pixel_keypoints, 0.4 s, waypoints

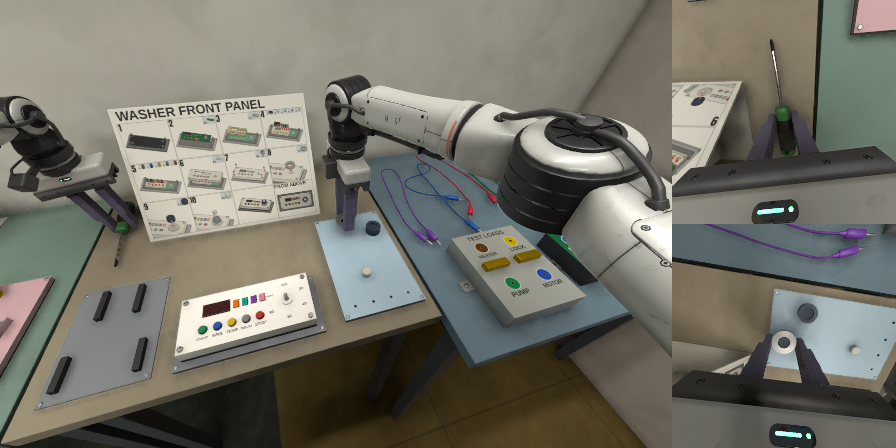R 21 -15 600, 0 71 70, 27 68 -68, 43. L -499 -2 615, 6 64 76, -93 31 -19, 29. Base. Camera 449, 0 -71 -70

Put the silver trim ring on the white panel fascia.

R495416354492479376499506375 L229408429260480437291468442 B500500500
